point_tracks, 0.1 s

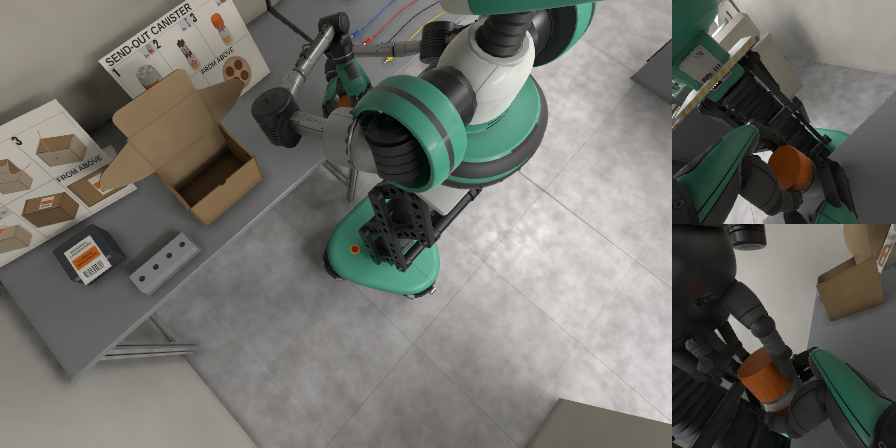R 40 -329 1086, 61 78 15, -74 62 -27, 51, tips 17 12 124, 21 77 126, 4 79 125, -12 79 121, -28 73 109. L 39 -353 1032, -1 32 95, -57 -78 26, 59, tips 15 -9 124, 24 -83 125, 5 -82 125, -10 -43 56, -22 -42 51. Base. Camera 1846, 2 -33 -94
0: (324.3, 86.5, 1.068)
1: (355.9, 112.4, 1.095)
2: (339.4, 124.7, 1.076)
3: (0.017, 0.012, 0.124)
4: (0.021, 0.077, 0.126)
5: (0.004, 0.079, 0.125)
6: (-0.012, 0.079, 0.121)
7: (-0.028, 0.073, 0.109)
10: (350.2, 75.8, 0.918)
11: (340.5, 96.0, 1.042)
12: (355.7, 114.3, 1.021)
13: (0.015, -0.009, 0.124)
14: (0.024, -0.083, 0.125)
15: (0.005, -0.082, 0.125)
16: (-0.010, -0.043, 0.056)
17: (-0.022, -0.042, 0.051)
base: (0.000, 0.000, 0.000)

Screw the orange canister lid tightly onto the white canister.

0: (324.4, 86.5, 1.068)
1: (354.3, 113.6, 1.093)
2: (341.2, 123.4, 1.078)
3: (0.015, 0.047, 0.116)
4: (0.021, 0.061, 0.123)
5: (0.005, 0.064, 0.121)
6: (-0.013, 0.074, 0.121)
10: (350.1, 75.9, 0.918)
11: (340.2, 95.7, 1.042)
12: (355.8, 114.6, 1.021)
13: (0.016, -0.008, 0.124)
14: (0.024, -0.085, 0.125)
15: (0.005, -0.083, 0.125)
16: (-0.010, -0.044, 0.055)
